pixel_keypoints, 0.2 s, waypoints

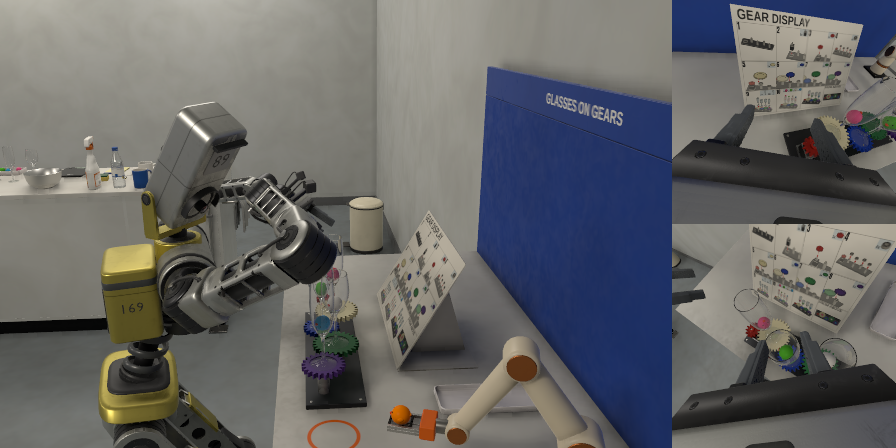R -42 50 1380, 51 51 69, 71 20 -68, 45. L -32 7 1682, 82 55 -13, -34 30 -89, 79. Base. Camera 769, -2 -95 -31

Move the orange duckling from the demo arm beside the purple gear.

R454491472476529471495540468 L453467500 B500500500
